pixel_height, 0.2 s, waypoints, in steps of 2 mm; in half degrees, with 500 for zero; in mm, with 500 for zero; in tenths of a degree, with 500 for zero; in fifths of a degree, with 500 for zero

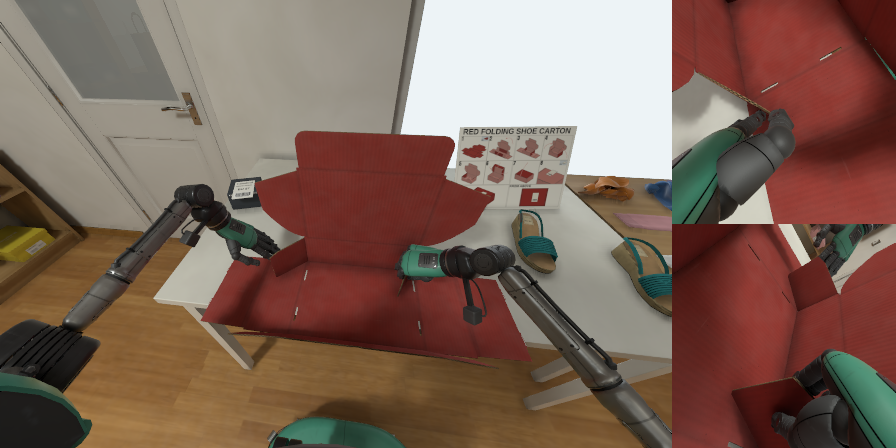R 187 514 342, 6 93 36, -96 -5 27, 0, tips 15 44 123, 19 57 126, 5 53 126, -13 48 122, -28 48 108. L -271 511 395, -31 95 -3, -94 -31 -12, 43, tips 56 -91 68, 25 -145 96, 5 -153 102, -17 -144 97, -38 -123 85. Base. Head 7 39. Camera 1357, -1 69 73, 100 1 0

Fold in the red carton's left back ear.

R407278416499500499500t504530484i500480491m500487494r501496498l500500500 L240266422499501499501t500500501i506497495m500500500r500499500l499500500 B500500500
